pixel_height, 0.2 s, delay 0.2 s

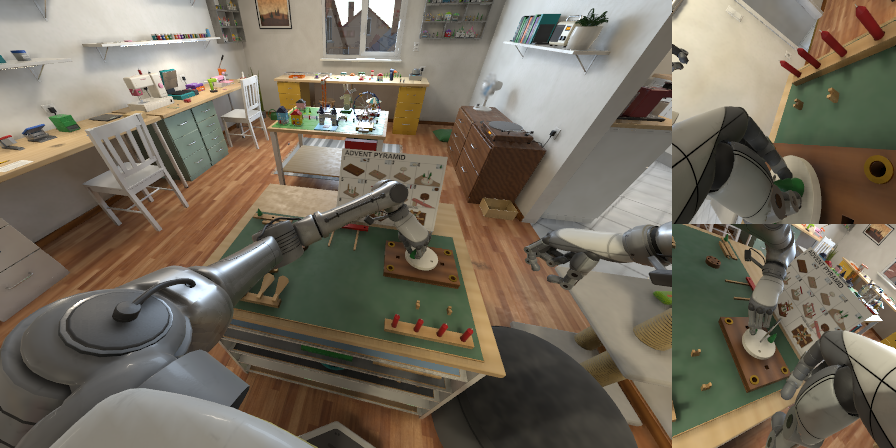R 451 407 295, 0 100 0, -42 0 91, 6, tips 17 35 123, 18 67 124, 7 47 80, -11 44 71. L 258 566 495, 29 95 13, -58 6 81, 4, tips 16 -35 134, 17 -63 135, 7 -48 68, -11 -47 60. Base. Camera 648, 0 66 75, 100 0 0

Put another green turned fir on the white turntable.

R542273242500500500499t500501500i500499500m500500500r500500500 L413252082500500500503t500503500i500498500m500500500r500501500 B500500500
